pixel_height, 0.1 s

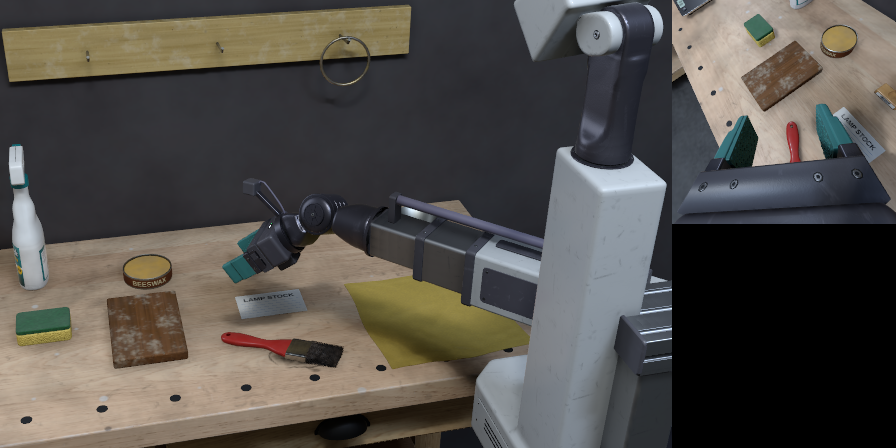R -145 897 1454, -77 61 18, 23 0 97, 70. Base. Camera 1075, 1 49 87, 100 -2 0

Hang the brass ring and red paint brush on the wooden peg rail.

R241272150500500500500 B500500500
